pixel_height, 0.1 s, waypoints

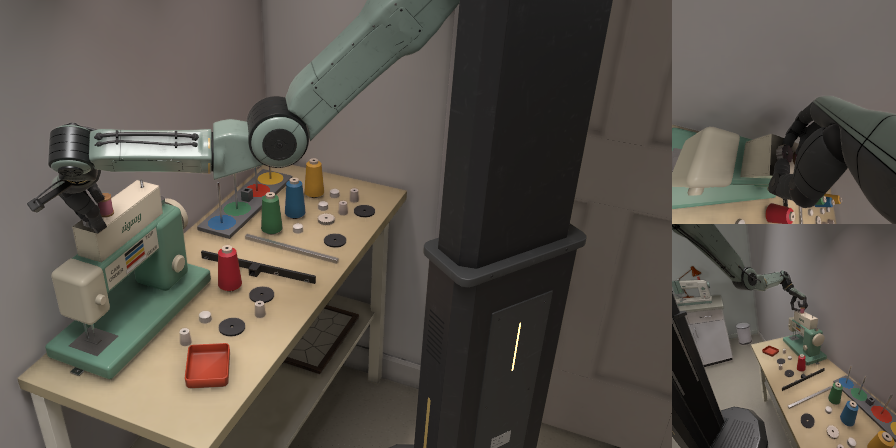R -472 811 1282, 24 95 20, -62 0 78, 9, tips 22 35 128, 25 74 129, 8 53 86, -13 49 77. Base. Camera 1102, 0 54 84, 100 0 0

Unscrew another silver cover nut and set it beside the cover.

R092222291499471500491t503526487i504476486m500500496r500500496 B500500500
